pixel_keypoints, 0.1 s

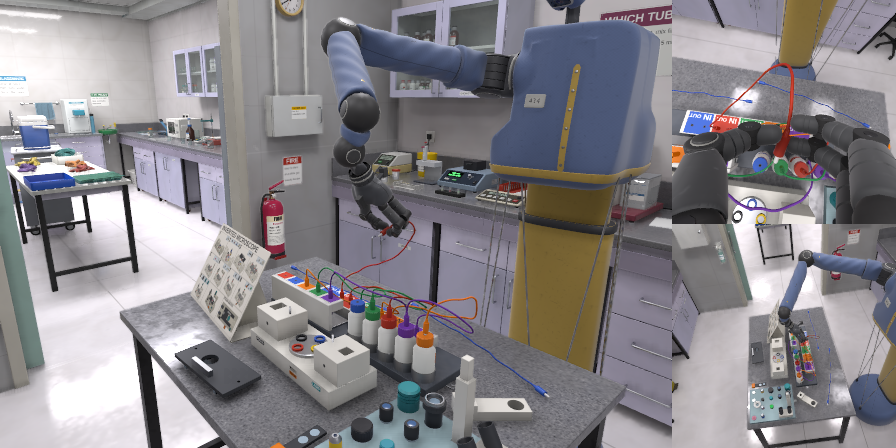R 146 17 1252, 43 72 54, 69 12 -71, 6, tips 0 -14 157, 15 17 159, -15 13 160. Base. Camera 690, -1 -96 -27

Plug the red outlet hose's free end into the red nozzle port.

R519452508542497500547499503t500505498i500498499m500495497 B500500500
